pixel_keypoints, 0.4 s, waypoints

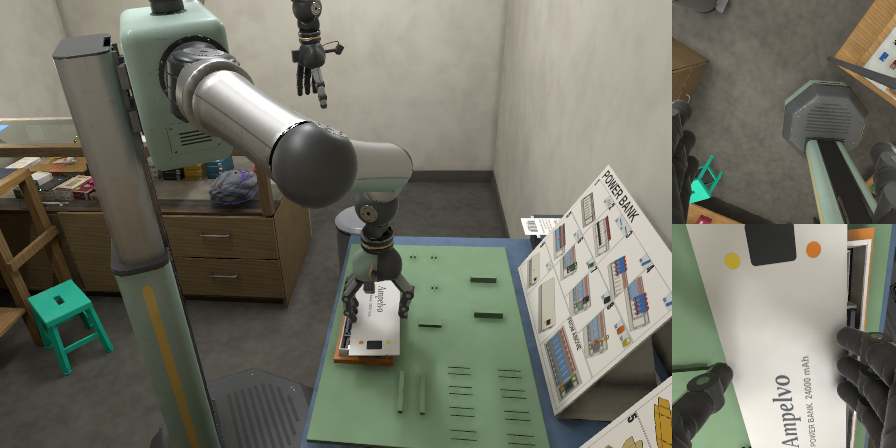R 83 167 1039, 5 86 50, -99 -4 16, 78, tips 0 -48 146, 23 47 148, 0 48 148, -23 49 148. L -59 -362 1498, 7 86 50, 34 45 -83, 126, tips 0 76 145, 23 -74 147, 0 -74 147, -23 -74 147. Base. Camera 735, -7 -86 -50

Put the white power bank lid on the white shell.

R535544516558621517516618514t500517499i500491500m500489500r500486500 L474243500486318499471298500 B500500500
